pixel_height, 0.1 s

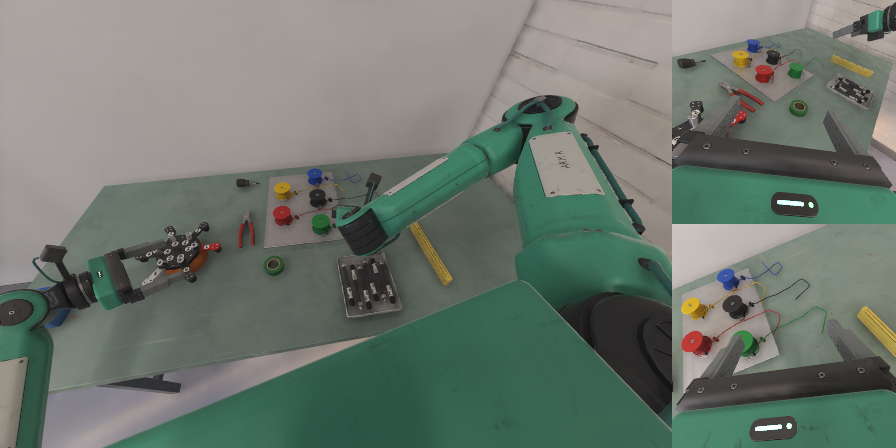R 66 448 422, 9 58 81, 99 1 -11, 110. L -389 452 269, 69 30 66, 70 -1 -72, 110. Base. Head -20 50. Camera 641, 0 77 64, 100 0 0

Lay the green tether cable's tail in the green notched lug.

R358209192500501500500 L166259188500500500500 B500500500 E501500
